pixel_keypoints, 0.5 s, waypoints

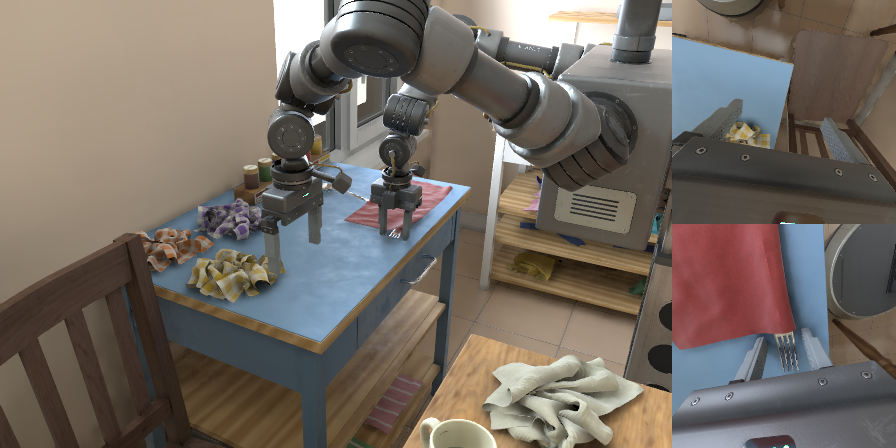R 140 19 1393, 0 90 43, 87 21 -45, 48. L -69 45 991, 1 90 43, -51 37 -78, 110. Base. Camera 1385, -1 -90 -43

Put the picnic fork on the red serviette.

R559441500546507498567514502 L456440500 B500500500
